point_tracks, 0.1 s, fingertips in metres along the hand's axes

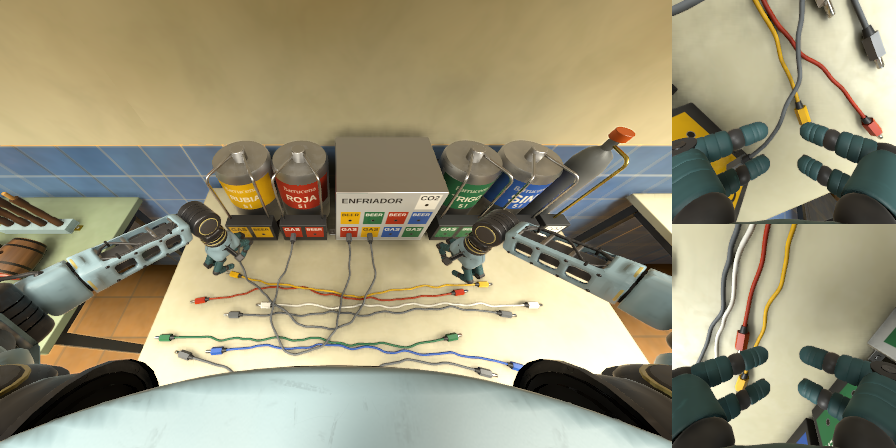R 356 129 686, 0 55 84, -43 -76 50, 26, tips 19 -21 109, 19 21 109, -19 21 109, -19 -21 109. L -314 111 698, 0 55 83, -59 67 -45, 27, tips 19 21 109, 19 -22 109, -19 -21 109, -19 21 109. Base. Head 0 56. Camera 717, 0 -56 -83
0: (471.1, 247.3, 0.585)
1: (456.5, 271.7, 0.674)
2: (446.2, 258.9, 0.697)
3 thumb: (0.019, -0.021, 0.109)
4 index: (0.019, 0.021, 0.109)
5 middle: (-0.019, 0.021, 0.109)
6 ring: (-0.019, -0.021, 0.109)
10: (217.6, 239.8, 0.598)
11: (228.3, 264.3, 0.688)
12: (240.1, 253.1, 0.709)
13 thumb: (0.019, 0.021, 0.109)
14 index: (0.019, -0.022, 0.109)
15 middle: (-0.019, -0.021, 0.109)
16 ring: (-0.019, 0.021, 0.109)
base: (0.000, 0.000, 0.000)
head: (0.000, 0.977)

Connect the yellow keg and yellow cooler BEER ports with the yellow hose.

0: (495.6, 255.4, 0.580)
1: (475.8, 280.0, 0.667)
2: (468.2, 265.5, 0.692)
3 thumb: (0.019, -0.021, 0.110)
4 index: (0.019, 0.021, 0.110)
6 ring: (-0.019, -0.022, 0.110)
10: (217.9, 245.9, 0.595)
11: (230.0, 270.8, 0.682)
12: (239.4, 258.0, 0.706)
14 index: (0.019, -0.021, 0.110)
